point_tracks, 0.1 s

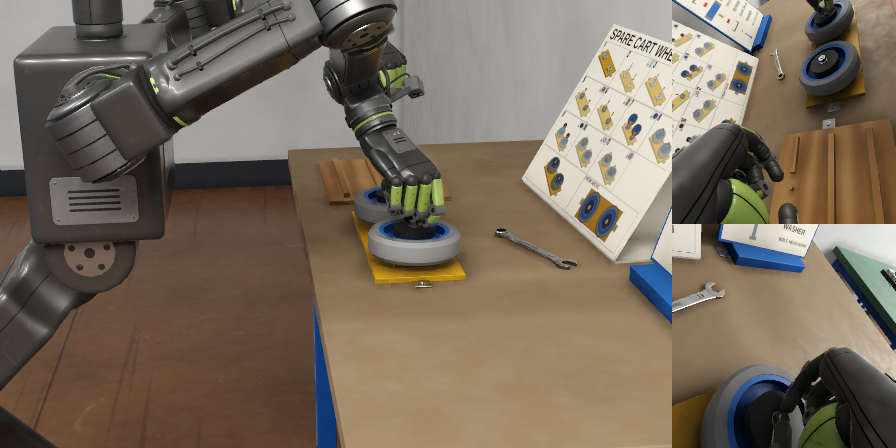R 105 5 1477, 2 95 32, 65 23 -73, 2, tips 17 34 106, 18 58 108, 7 45 62, -10 42 56, -22 42 51. L 64 -197 1866, 1 95 30, -58 -24 78, 11, tips 17 -28 106, 17 -66 108, 6 -44 74, -9 -40 66, -21 -39 59. Base. Camera 508, -2 -95 -31
0: (412.4, 140.4, 1.439)
1: (406.9, 224.6, 1.485)
2: (418.3, 228.4, 1.469)
3: (0.017, 0.034, 0.106)
4: (0.018, 0.058, 0.108)
5: (0.007, 0.045, 0.062)
6: (-0.010, 0.042, 0.056)
7: (-0.022, 0.042, 0.051)
10: (372.2, 37.6, 1.830)
11: (366.7, 106.6, 1.878)
12: (377.8, 109.5, 1.854)
13: (0.017, -0.028, 0.106)
14: (0.017, -0.066, 0.108)
15: (0.006, -0.044, 0.074)
16: (-0.009, -0.040, 0.066)
17: (-0.021, -0.039, 0.059)
base: (0.000, 0.000, 0.000)

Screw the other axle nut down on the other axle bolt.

0: (410.7, 140.8, 1.441)
1: (408.0, 224.8, 1.487)
2: (412.9, 229.2, 1.469)
3: (0.018, 0.039, 0.103)
4: (0.020, 0.051, 0.104)
6: (-0.011, 0.042, 0.057)
7: (-0.022, 0.042, 0.050)
10: (372.0, 37.7, 1.831)
11: (366.5, 106.7, 1.879)
12: (377.6, 109.6, 1.855)
13: (0.018, -0.028, 0.107)
14: (0.017, -0.066, 0.107)
15: (0.006, -0.043, 0.074)
16: (-0.009, -0.040, 0.065)
17: (-0.022, -0.039, 0.059)
